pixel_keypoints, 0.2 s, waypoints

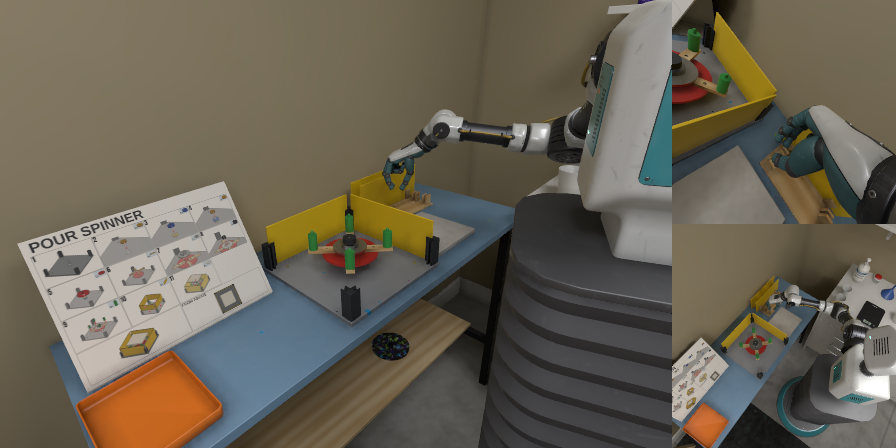R 187 -119 1184, -6 90 44, -95 -19 26, 15, tips 15 32 125, 24 62 126, 7 62 125, -10 41 66, -22 39 59. Base. Camera 573, -5 -90 -44

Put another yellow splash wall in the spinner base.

R566383502565441502557439500t500500500i500500500m500500500r500500500l500500500 B482472530
